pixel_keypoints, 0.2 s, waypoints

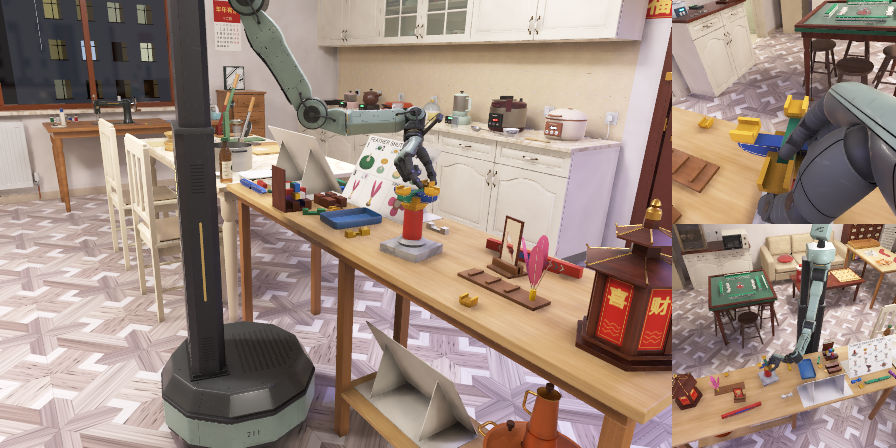R 275 -129 1537, 41 89 -21, -76 20 -62, 28, tips 20 23 149, 20 87 150, 8 53 84, -13 48 76. Base. Camera 556, 2 -95 -31

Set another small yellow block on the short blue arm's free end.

R571386500592434498584438502t499501500i500501500m500500504r500500503 B500500500
